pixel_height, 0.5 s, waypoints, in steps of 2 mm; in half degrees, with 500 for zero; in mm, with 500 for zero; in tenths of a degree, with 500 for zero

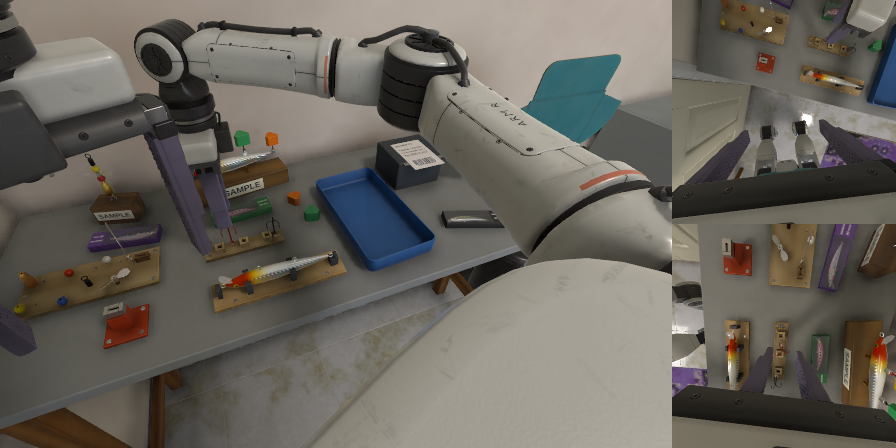R -201 368 427, 0 100 0, -30 0 95, 40. L -179 213 162, 0 100 0, 72 0 69, 128. Base. Camera 1297, 0 68 73, 100 0 0

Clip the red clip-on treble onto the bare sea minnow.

R227227445500501500500 L118279542
